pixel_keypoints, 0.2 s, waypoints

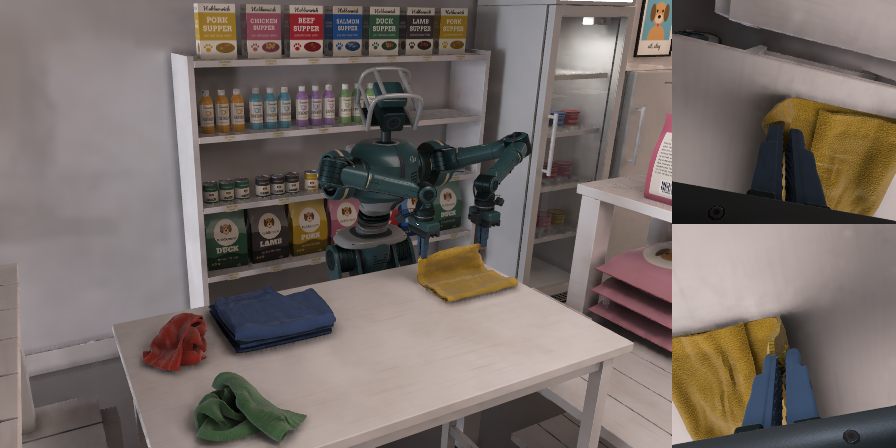R 282 99 1950, 0 95 31, -45 -28 85, 5. L 502 65 2054, 1 95 30, 45 27 -85, 5. Base. Camera 1723, 1 -95 -33

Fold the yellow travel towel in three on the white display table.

R591492487592547488586542492 L651478488652530488645525492 B500500500
